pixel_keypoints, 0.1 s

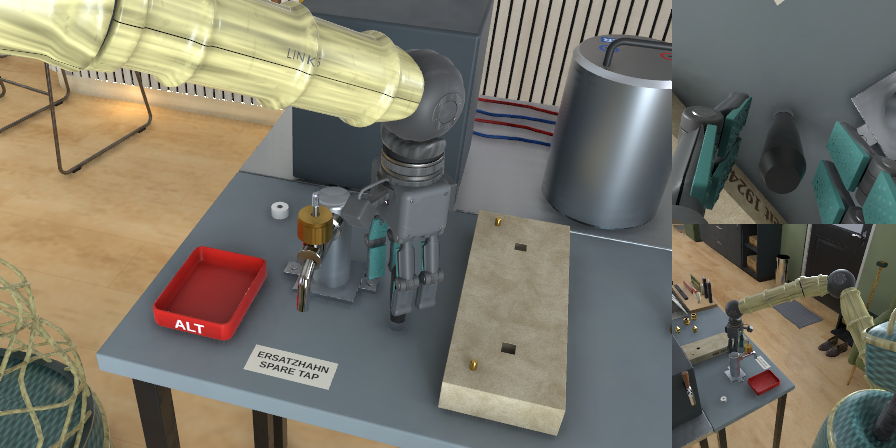R 74 64 803, -2 81 59, -38 -55 74, 56. Camera 595, 3 -81 -59

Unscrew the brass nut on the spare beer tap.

R573416477567585475562522483
